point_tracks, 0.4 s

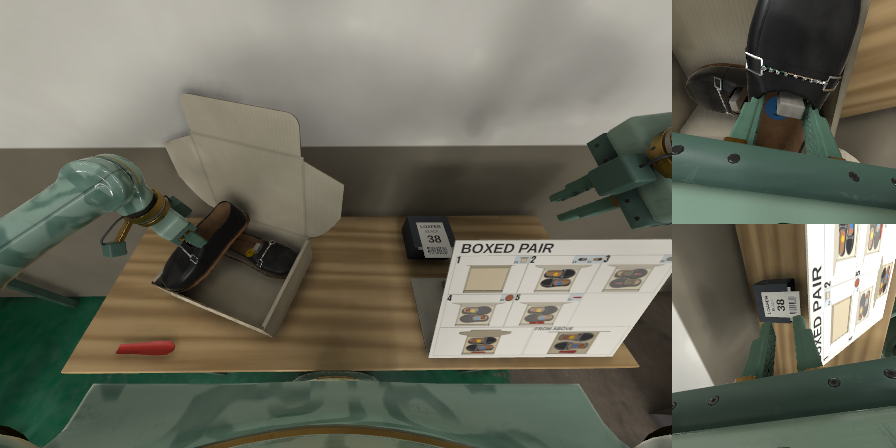R 340 -28 329, 4 29 95, 11 95 -30, 20. L -323 37 525, 15 49 86, -81 -44 39, 39. Base. Head 0 53. Camera 1376, 0 -60 -80
0: (684.2, 157.4, 0.215)
1: (560.8, 191.9, 0.335)
2: (572.2, 217.0, 0.323)
10: (153.6, 211.7, 0.422)
11: (190.2, 233.0, 0.537)
12: (204.4, 244.8, 0.514)
base: (0.000, 0.000, 0.000)
head: (0.000, 0.931)

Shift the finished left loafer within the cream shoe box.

0: (682.6, 156.9, 0.216)
1: (560.1, 191.6, 0.336)
2: (571.5, 216.6, 0.324)
10: (183.1, 204.6, 0.480)
11: (200.1, 225.4, 0.593)
12: (227.1, 231.5, 0.581)
